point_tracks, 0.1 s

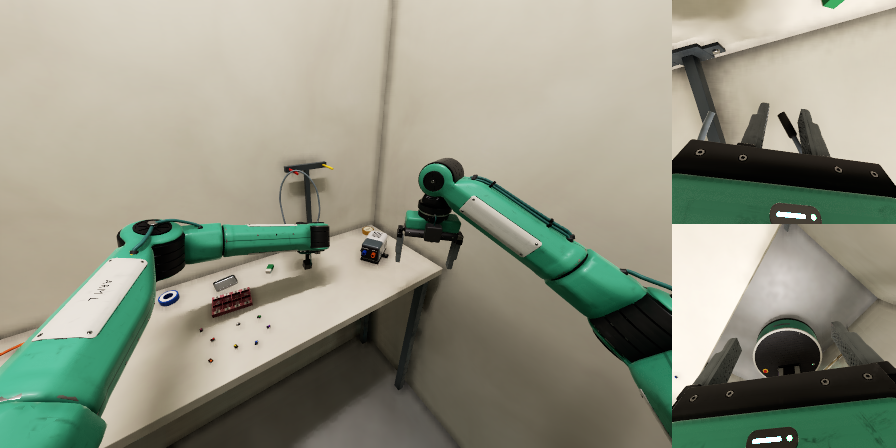R 217 89 558, 0 89 46, 97 10 -21, 110. L -173 42 825, -57 2 82, -81 -18 -56, 36. Camera 1371, 0 -89 -46
0: (431.6, 214.9, 0.503)
1: (395.4, 255.2, 0.571)
2: (450.4, 262.3, 0.544)
10: (302.9, 235.0, 0.727)
11: (280.8, 233.2, 0.810)
12: (294.9, 235.4, 0.841)

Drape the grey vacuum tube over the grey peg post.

0: (431.6, 215.0, 0.503)
1: (395.4, 255.2, 0.571)
2: (450.4, 262.3, 0.544)
10: (302.9, 235.0, 0.727)
11: (280.1, 233.1, 0.808)
12: (295.6, 235.5, 0.843)
